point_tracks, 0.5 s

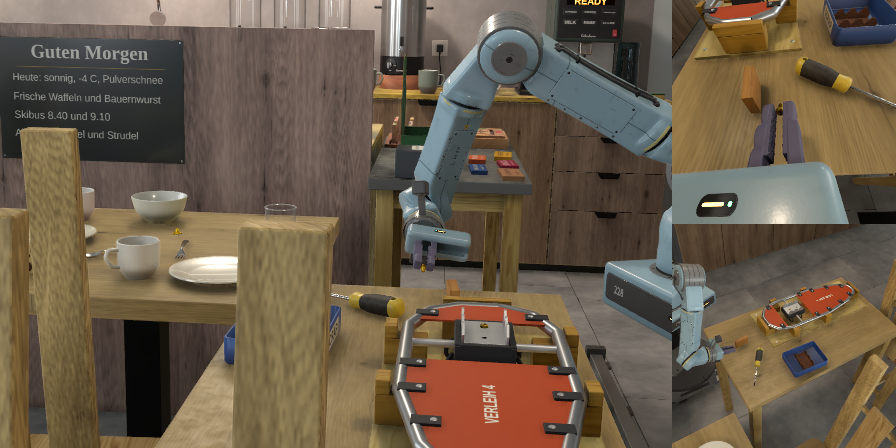R 138 61 1583, -11 48 -87, -99 -16 4, 9. Base. Camera 445, 2 -98 -21
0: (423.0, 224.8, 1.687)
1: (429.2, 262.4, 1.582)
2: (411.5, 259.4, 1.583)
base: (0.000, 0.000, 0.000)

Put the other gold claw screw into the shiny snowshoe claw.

0: (432.8, 182.1, 1.580)
1: (433.3, 242.2, 1.507)
2: (427.3, 234.5, 1.495)
